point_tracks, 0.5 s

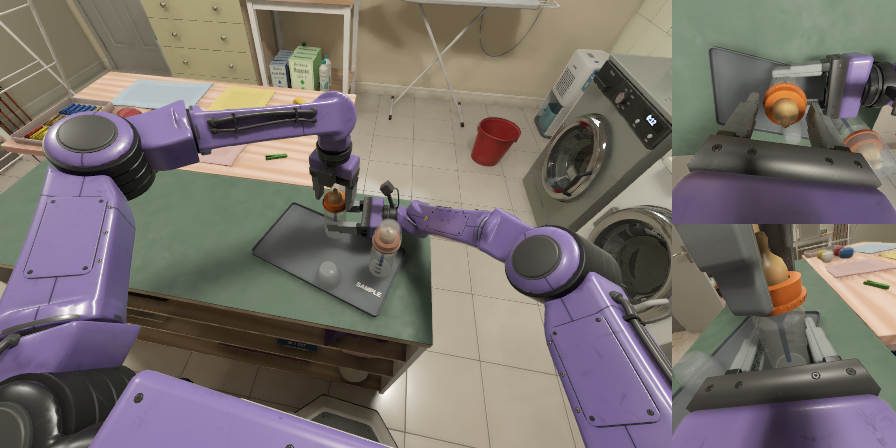R -4 -19 713, -98 -3 21, 15 -78 60, 54. L -3 -61 658, 0 61 79, 90 35 -27, 67. Base. Camera 619, 0 -61 -79
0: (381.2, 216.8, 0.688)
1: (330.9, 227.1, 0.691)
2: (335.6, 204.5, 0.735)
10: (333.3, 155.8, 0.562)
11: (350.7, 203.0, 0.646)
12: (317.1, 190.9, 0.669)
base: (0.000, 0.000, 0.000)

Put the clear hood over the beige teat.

0: (381.3, 216.9, 0.688)
1: (331.1, 226.3, 0.692)
2: (335.5, 205.3, 0.734)
10: (323.3, 192.6, 0.536)
11: (342.6, 238.9, 0.616)
12: (308.4, 221.6, 0.646)
